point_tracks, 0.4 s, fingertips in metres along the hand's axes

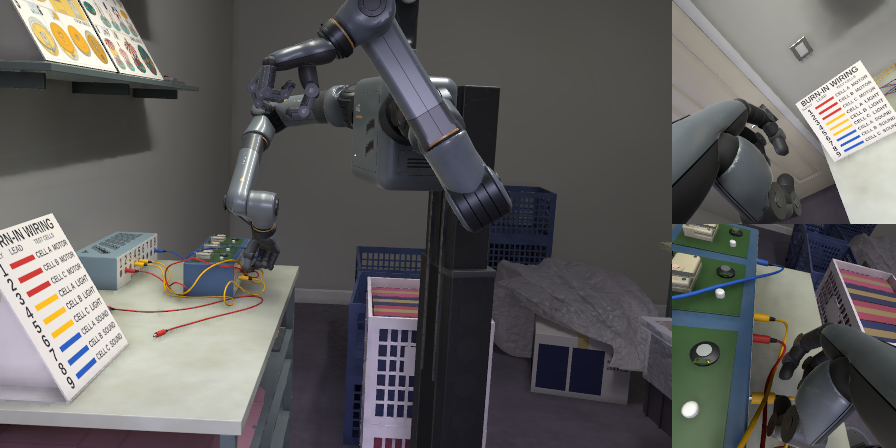R -227 129 1886, -38 92 13, 39 4 92, 8, tips 18 29 108, 26 64 109, 6 44 75, -13 40 67. L -93 -172 1121, -24 96 13, 97 22 14, 10, tips 18 -28 107, 26 -65 109, 6 -44 75, -13 -40 67. Base. Camera 1307, 4 -99 -16
0: (266.6, 230.3, 1.871)
1: (247.6, 271.5, 1.873)
2: (252.9, 271.3, 1.899)
3 thumb: (0.018, 0.029, 0.108)
4 index: (0.026, 0.064, 0.109)
5 middle: (0.006, 0.044, 0.075)
6 ring: (-0.013, 0.040, 0.067)
10: (293.8, 39.6, 1.106)
11: (285.7, 117.1, 1.124)
12: (267.2, 112.5, 1.119)
13 thumb: (0.018, -0.028, 0.107)
14 index: (0.026, -0.065, 0.109)
15 middle: (0.006, -0.044, 0.075)
16 ring: (-0.013, -0.040, 0.067)
base: (0.000, 0.000, 0.000)

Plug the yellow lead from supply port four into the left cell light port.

0: (282.6, 226.4, 1.869)
1: (263.4, 267.7, 1.870)
2: (268.9, 267.5, 1.898)
3 thumb: (0.017, 0.028, 0.108)
4 index: (0.025, 0.064, 0.109)
6 ring: (-0.013, 0.040, 0.066)
10: (294.3, 39.6, 1.105)
11: (286.3, 117.1, 1.123)
12: (267.6, 112.5, 1.119)
13 thumb: (0.017, -0.028, 0.107)
14 index: (0.025, -0.065, 0.108)
15 middle: (0.006, -0.044, 0.074)
16 ring: (-0.013, -0.040, 0.066)
